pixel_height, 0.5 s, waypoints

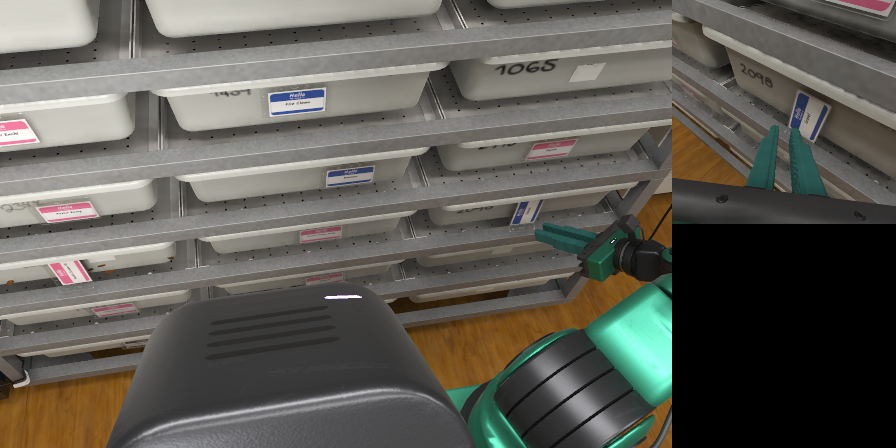R 458 989 689, -55 53 64, 76 0 65, 15. Camera 1054, 2 81 58, 100 -3 0

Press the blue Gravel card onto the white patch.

R566251092485515487600
